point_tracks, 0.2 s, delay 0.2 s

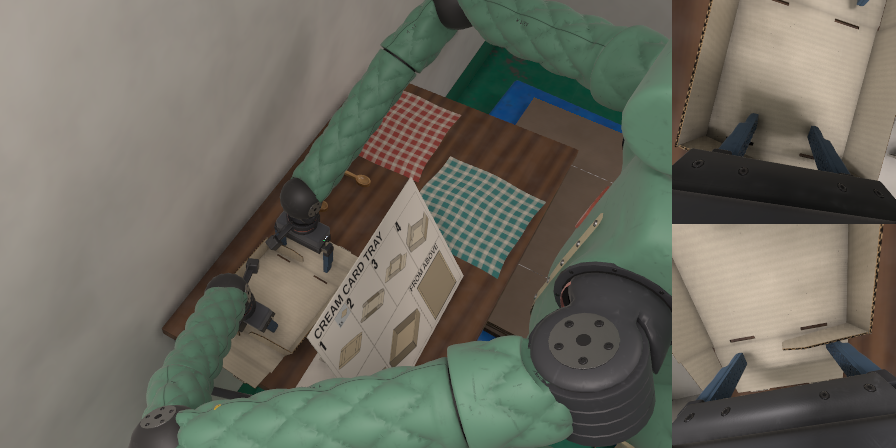R -70 70 1815, 0 59 81, -85 -42 31, 110. L -168 203 1732, 19 31 93, 85 43 -31, 70. Base. Camera 1534, -1 -59 -81
0: (302.0, 222.4, 1.718)
1: (328.2, 266.6, 1.794)
2: (280.0, 241.5, 1.835)
10: (240.3, 305.0, 1.621)
11: (274.0, 327.0, 1.718)
12: (239.9, 307.6, 1.746)
base: (0.000, 0.000, 0.000)

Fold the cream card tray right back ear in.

0: (293.9, 232.4, 1.703)
1: (320.7, 276.5, 1.779)
2: (272.2, 251.1, 1.820)
10: (240.9, 307.1, 1.625)
11: (273.8, 328.7, 1.724)
12: (239.7, 309.3, 1.751)
